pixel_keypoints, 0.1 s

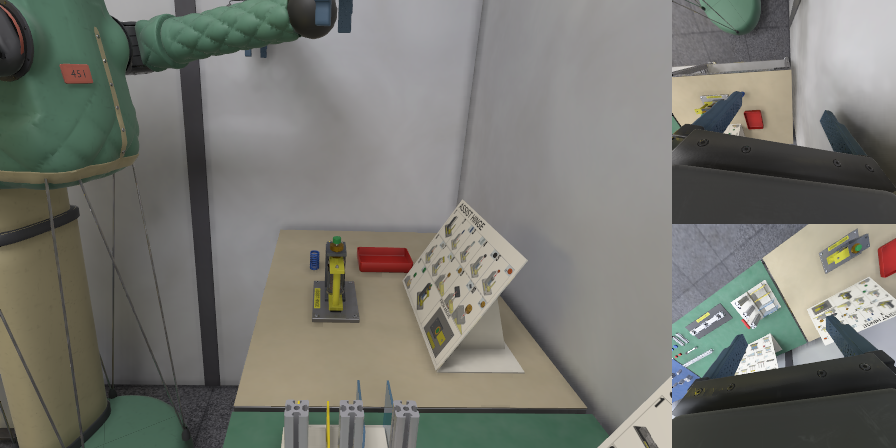R -2 -302 656, -3 94 33, 26 -31 91, 110. L -267 -570 1475, -4 94 33, 26 -31 91, 110. Base. Camera 602, 3 -94 -33

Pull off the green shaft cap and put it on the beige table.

R501100501485188501508202501 L419186500428246500411244500 B501499501
